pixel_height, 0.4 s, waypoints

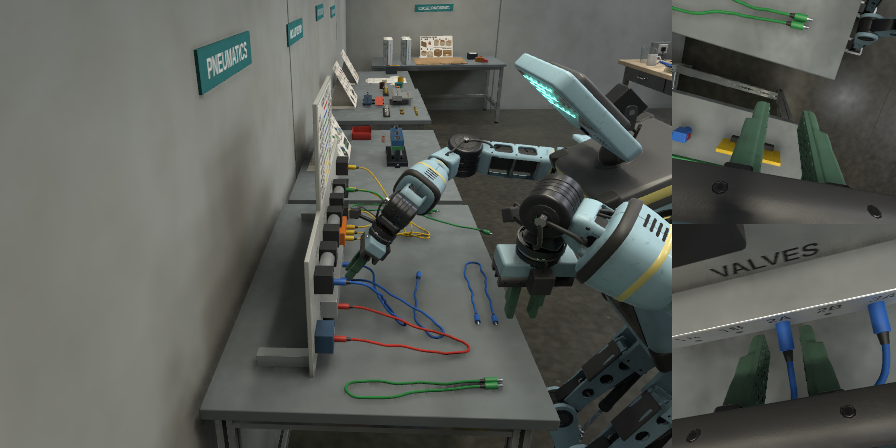R 24 675 1225, -59 81 3, 5 1 100, 27. L 290 484 741, -1 97 25, 100 1 0, 26. Base. Camera 761, -1 40 91, 100 2 0

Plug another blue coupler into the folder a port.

R362252132500519499500 L520308277 B500500500
